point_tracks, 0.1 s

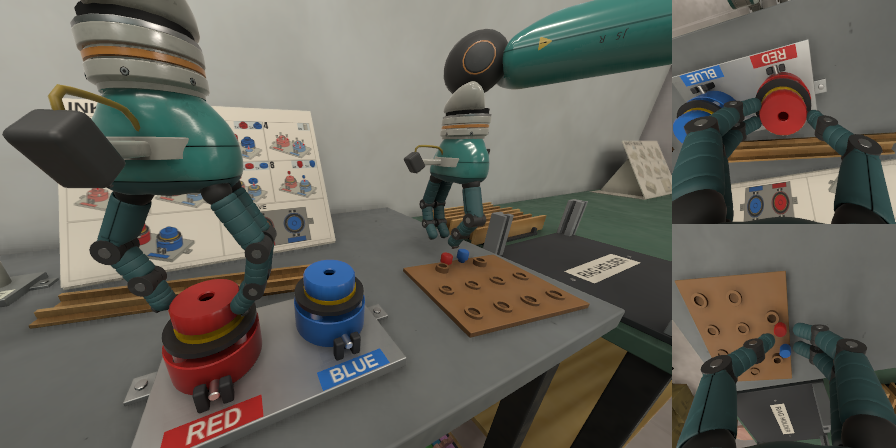R 182 16 369, 2 94 35, -23 -33 91, 20, tips 0 -19 145, 12 18 147, -12 18 147. L -113 57 192, 0 94 34, -99 3 -10, 50, tips 0 34 146, 12 -33 147, -12 -33 147. Base. Head -23 20. Camera 207, 0 -94 -34
0: (458.1, 157.1, 0.328)
1: (454.1, 237.5, 0.351)
2: (437.6, 228.5, 0.388)
3: (0.000, -0.019, 0.145)
4: (0.012, 0.018, 0.147)
5: (-0.012, 0.018, 0.147)
10: (167.4, 140.4, 0.151)
11: (159.1, 292.7, 0.188)
12: (244.9, 287.4, 0.195)
13: (0.000, 0.034, 0.146)
14: (0.012, -0.033, 0.147)
15: (-0.012, -0.033, 0.147)
base: (0.000, 0.000, 0.000)
head: (-0.408, 0.350)

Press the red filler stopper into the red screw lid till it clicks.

0: (458.1, 157.2, 0.328)
1: (454.1, 237.6, 0.351)
2: (437.6, 228.5, 0.388)
10: (167.6, 140.4, 0.151)
11: (169.6, 291.9, 0.189)
12: (235.3, 288.0, 0.194)
13: (0.000, 0.022, 0.143)
14: (0.012, -0.023, 0.145)
15: (-0.012, -0.024, 0.145)
head: (-0.406, 0.350)
